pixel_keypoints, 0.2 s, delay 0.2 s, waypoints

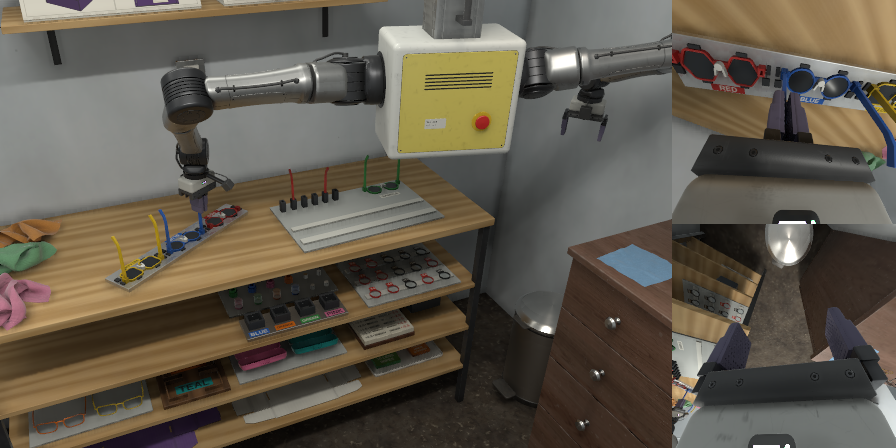R 742 -276 1870, -1 86 51, 89 24 -39, 94. L -388 -49 1758, -4 85 53, -54 43 -72, 5. Base. Camera 959, 0 -86 -51

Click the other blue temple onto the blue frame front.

R752305500 L360422503361479504365476501 B500500500
